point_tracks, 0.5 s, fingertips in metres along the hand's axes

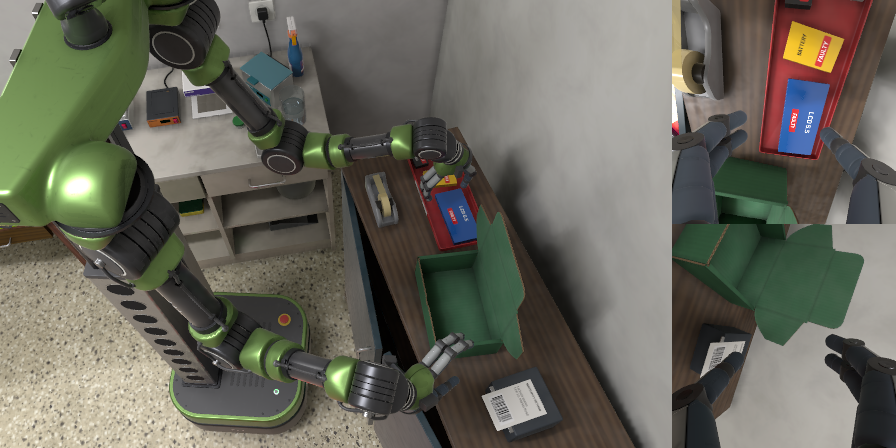R 234 266 1113, 79 -28 55, 6 -85 -53, 89, tips 0 -54 146, 12 53 146, -12 53 146. L 277 -90 1455, 2 50 86, 96 -25 12, 80, tips 0 49 146, 12 -48 147, -12 -48 147. Base. Camera 2307, -3 -51 -86
0: (411.7, 388.9, 1.047)
1: (451.5, 381.4, 1.141)
2: (461.5, 340.5, 1.084)
3 thumb: (0.000, -0.054, 0.146)
4 index: (0.012, 0.053, 0.146)
5 middle: (-0.012, 0.053, 0.146)
10: (452.3, 158.5, 1.351)
11: (463.7, 182.2, 1.461)
12: (426.3, 192.1, 1.448)
13 thumb: (0.000, 0.049, 0.146)
14 index: (0.012, -0.048, 0.147)
15 middle: (-0.012, -0.048, 0.147)
base: (0.000, 0.000, 0.000)

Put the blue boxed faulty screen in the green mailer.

0: (410.8, 388.0, 1.047)
1: (450.8, 380.8, 1.141)
2: (460.7, 339.6, 1.083)
10: (451.6, 157.9, 1.351)
11: (463.2, 181.7, 1.460)
12: (425.7, 191.7, 1.448)
13 thumb: (0.000, 0.050, 0.146)
14 index: (0.012, -0.049, 0.147)
15 middle: (-0.012, -0.049, 0.147)
base: (0.021, -0.009, -0.036)
